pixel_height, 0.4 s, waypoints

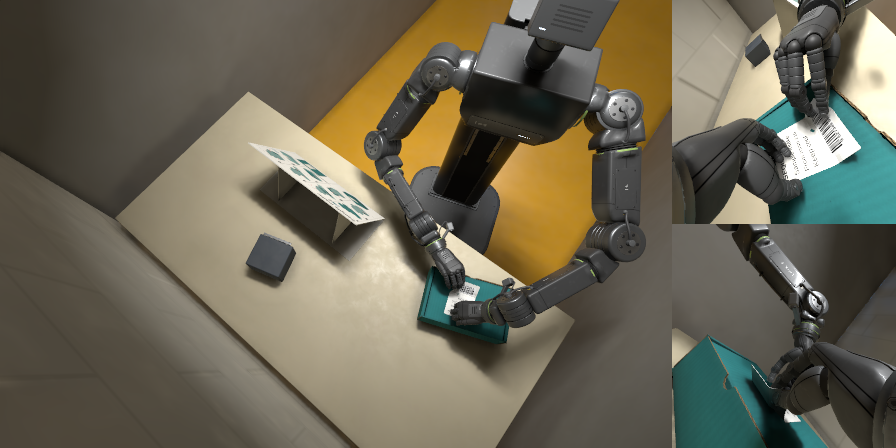R 299 1157 233, 34 70 -63, 33 -72 -61, 0, tips 11 32 105, 19 40 105, 3 43 107, -10 40 102, -23 40 92. L 314 1169 152, 16 99 -2, 98 -16 -12, 29, tips 12 -17 104, 18 -59 105, 4 -59 105, -10 -62 103, -23 -63 92. Base. Camera 1264, -5 94 35, 100 6 0

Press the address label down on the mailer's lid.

R459282107500500500506t500494500i500508500m500508499r500507500l500508500 L466311083500500498507t500501500i499492501m500495502l500500500 B500500500
